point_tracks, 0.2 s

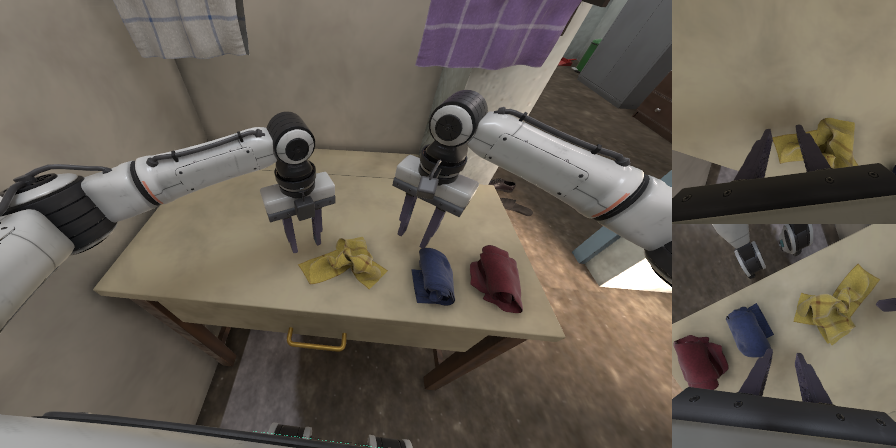R 168 24 546, -1 66 75, -78 -47 41, 42. L -69 42 575, 0 66 75, 92 -29 26, 44. Base. Head 6 49. Camera 1287, 0 -66 -75
0: (428.6, 192.4, 0.456)
1: (426.1, 241.3, 0.533)
2: (400.2, 227.3, 0.559)
10: (299.1, 203.4, 0.485)
11: (317.8, 236.9, 0.584)
12: (291.0, 245.7, 0.567)
base: (0.000, 0.000, 0.000)
head: (0.099, 0.850)

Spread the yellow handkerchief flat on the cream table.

0: (428.4, 192.4, 0.456)
1: (425.9, 241.4, 0.533)
2: (400.0, 227.2, 0.559)
10: (299.0, 203.7, 0.485)
11: (317.8, 237.1, 0.583)
12: (291.0, 246.0, 0.566)
